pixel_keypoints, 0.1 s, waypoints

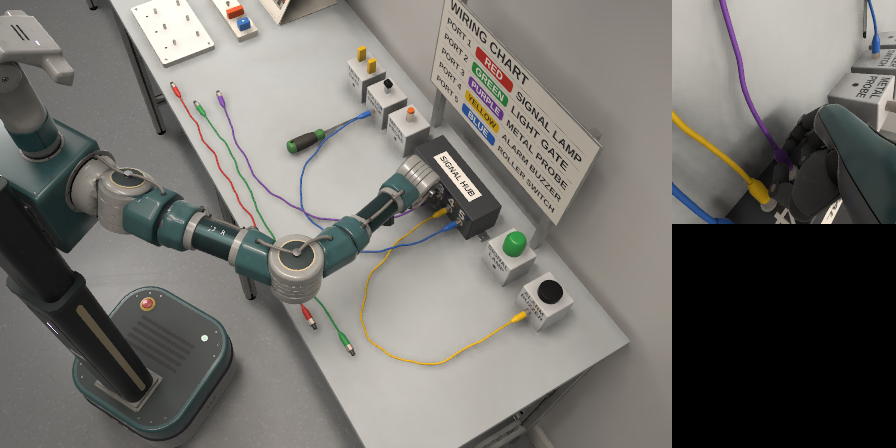R 223 -53 1516, 63 39 67, -48 -48 73, 2, tips 19 35 107, 19 59 109, 7 45 62, -10 43 56, -22 42 50. Base. Camera 1300, 0 -52 -86

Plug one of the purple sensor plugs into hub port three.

R567431499599469498592461502t500498500i500502500m500499501r500500500l500499501 B499501500
